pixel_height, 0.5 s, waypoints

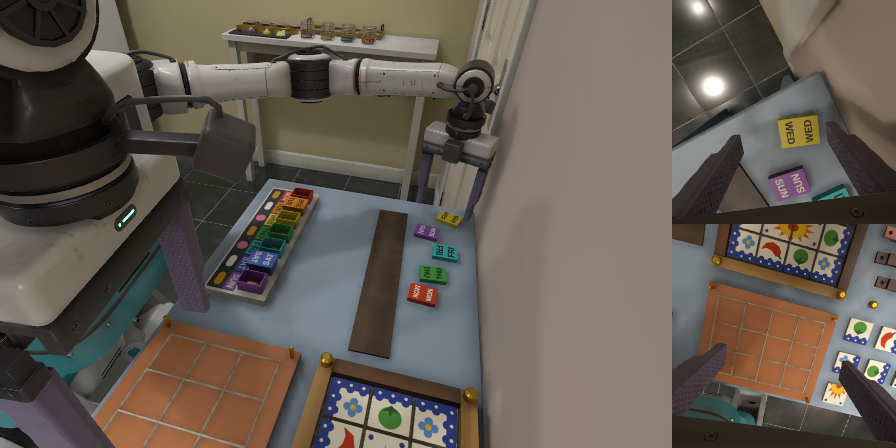R -134 281 169, 0 100 0, -14 0 -99, 128. L 243 470 669, 0 100 0, 83 0 -56, 94. Base. Camera 504, 2 62 78, 100 -3 0

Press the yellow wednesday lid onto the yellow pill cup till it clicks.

R155366224 L441211015500500499500 B500500500
